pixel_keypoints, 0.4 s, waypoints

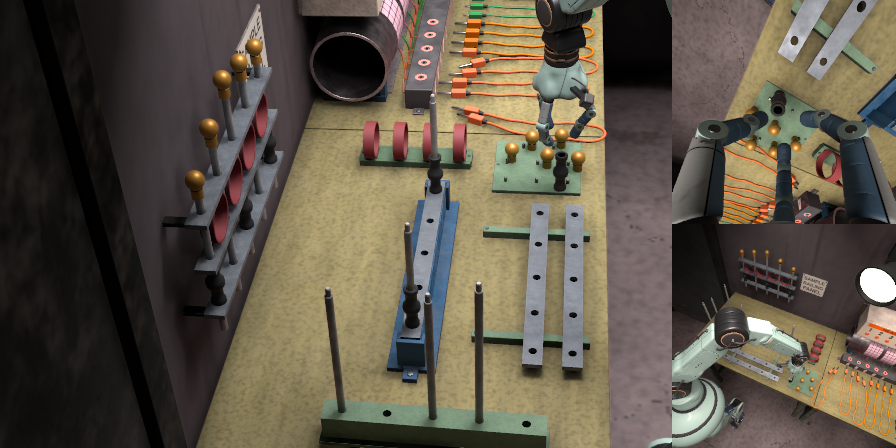R 404 -170 2041, 8 78 62, -98 -3 17, 43, tips 0 -29 147, 25 15 147, -25 15 146. Base. Camera 1319, -8 -78 -63

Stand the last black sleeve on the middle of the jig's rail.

R727296510739379510708377510t500501500i500500500m500500500 B500500500
